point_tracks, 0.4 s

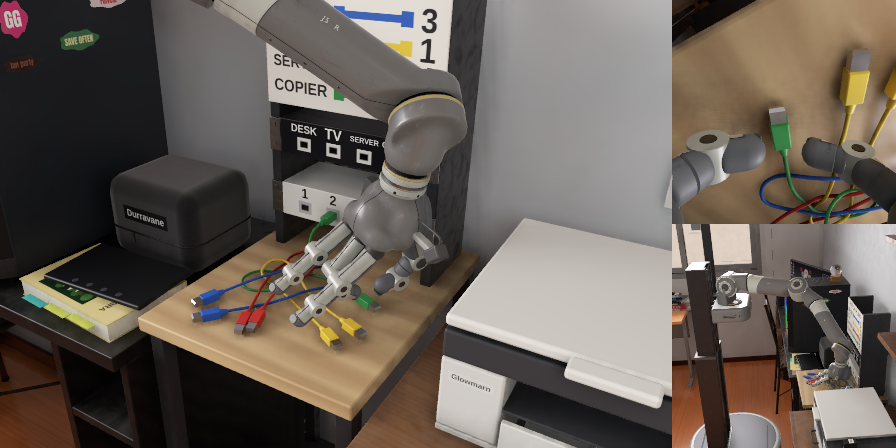R 43 96 887, -22 81 54, -85 11 -51, 25, tips 0 -25 158, 30 123 159, 0 23 161, -30 125 157. Camera 495, 0 -90 -44
0: (388.4, 221.9, 0.821)
1: (378.5, 288.7, 0.898)
2: (352.1, 294.0, 0.875)
3: (0.000, -0.025, 0.158)
4: (0.030, 0.123, 0.159)
5: (0.000, 0.023, 0.161)
6: (-0.030, 0.125, 0.157)

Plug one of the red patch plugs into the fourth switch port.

0: (385.0, 233.4, 0.829)
1: (376.8, 298.8, 0.905)
2: (349.9, 303.7, 0.884)
4: (0.030, 0.125, 0.157)
5: (0.000, 0.022, 0.160)
